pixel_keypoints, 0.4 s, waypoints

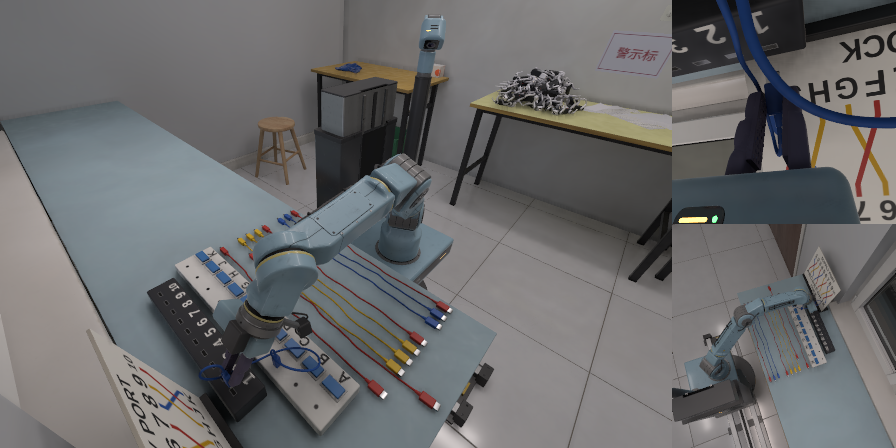R -155 231 466, -42 89 14, 72 43 -55, 15. Base. Camera 555, 2 -80 -60

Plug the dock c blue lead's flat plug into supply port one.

R429625504396717496403731513 B500500500
